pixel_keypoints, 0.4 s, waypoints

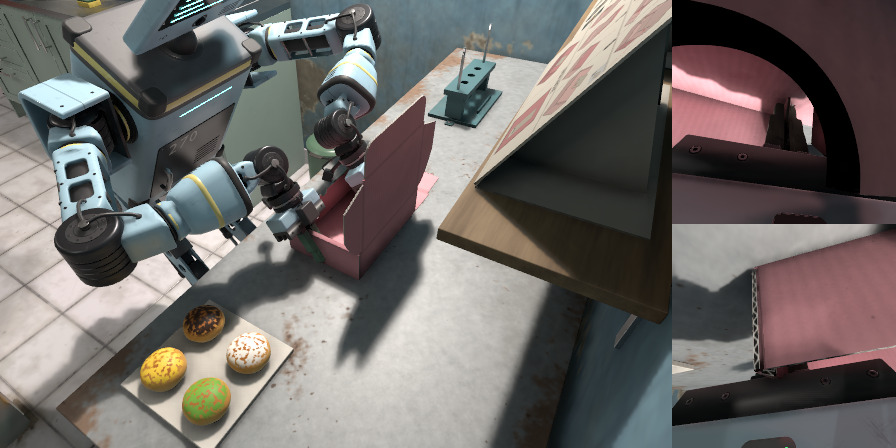R -30 60 877, 50 81 32, 56 -58 60, 9. L 127 -55 999, 62 70 35, 35 -64 68, 2. Camera 657, -3 -74 -67

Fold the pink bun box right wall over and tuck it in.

R454475503479557497493537507 L524413512556466513552476508
